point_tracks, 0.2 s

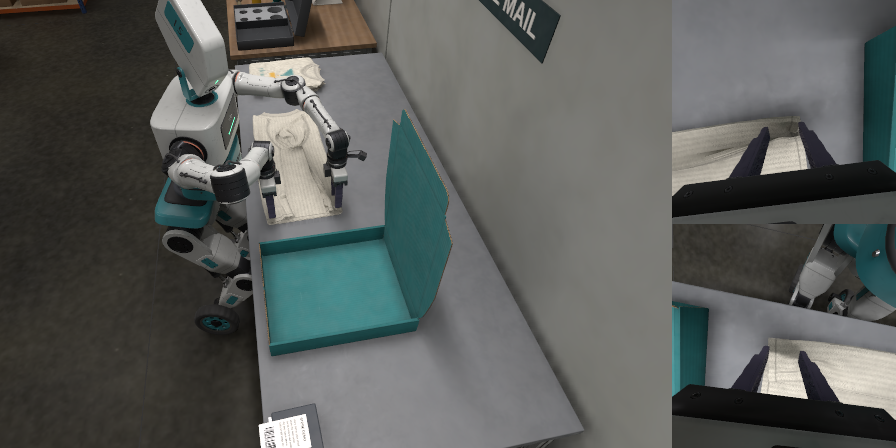R -230 -55 1564, -1 67 75, -24 -73 65, 54. L 2 -93 1600, -1 67 74, 20 73 -65, 54. Base. Camera 1181, 1 -67 -75
0: (266.2, 182.6, 1.475)
1: (271.4, 215.0, 1.540)
2: (268.4, 200.2, 1.588)
10: (336.0, 172.4, 1.510)
11: (337.6, 204.5, 1.576)
12: (333.5, 190.4, 1.624)
base: (0.000, 0.000, 0.000)

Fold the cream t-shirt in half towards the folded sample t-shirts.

0: (266.0, 184.2, 1.484)
1: (271.2, 216.3, 1.550)
2: (268.2, 201.6, 1.598)
10: (335.6, 174.1, 1.519)
11: (337.3, 206.0, 1.584)
12: (333.2, 192.0, 1.632)
